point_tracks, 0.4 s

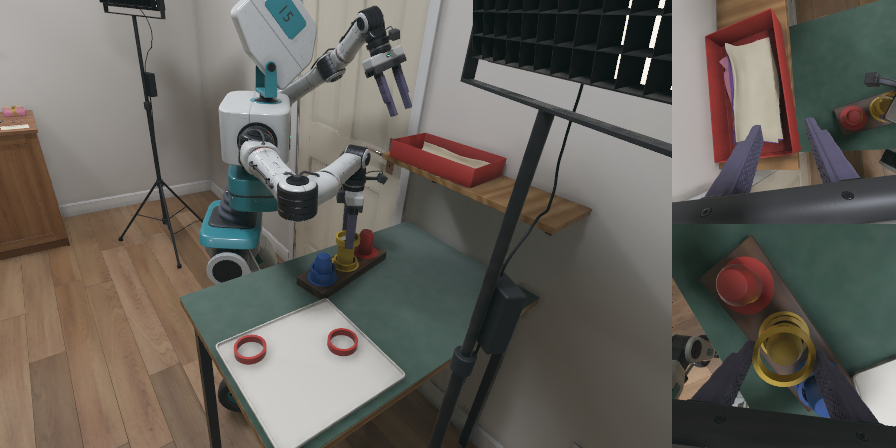R 36 41 1177, -8 88 48, 8 48 -87, 74. L 196 -352 1162, 39 87 32, -75 50 -45, 55. Base. Camera 723, 8 -87 -48
0: (350.6, 201.2, 1.120)
1: (345.1, 228.9, 1.218)
2: (348.3, 244.5, 1.136)
10: (385.9, 67.8, 1.124)
11: (391.1, 111.6, 1.145)
12: (407.7, 102.7, 1.178)
base: (0.000, 0.000, 0.000)

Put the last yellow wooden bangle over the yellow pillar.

0: (349.1, 211.3, 1.136)
1: (344.0, 238.5, 1.230)
2: (346.9, 253.1, 1.155)
10: (385.9, 67.8, 1.124)
11: (391.2, 111.6, 1.145)
12: (407.7, 102.7, 1.178)
